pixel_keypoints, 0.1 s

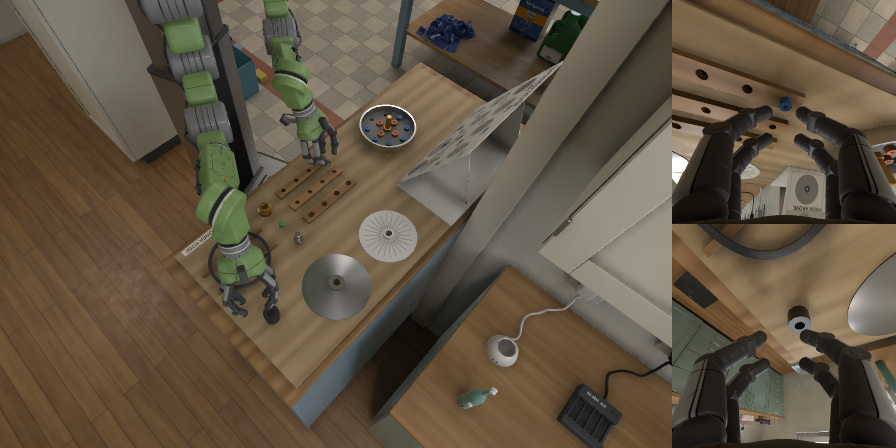R -176 168 884, 12 80 59, 95 -26 17, 36, tips 18 -26 146, 18 26 147, -18 26 147, -18 -26 147. L -31 -193 1145, 29 58 76, 41 -79 45, 25, tips 18 20 147, 18 -21 147, -18 -21 147, -18 21 147. Base. Camera 1835, 2 -49 -87

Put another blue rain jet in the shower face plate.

R404553500407620501429609499t500500500i500500500m500500500r500500500 L473349504490391502486405505t500501500i500500500m500500500r500500500 B500500500
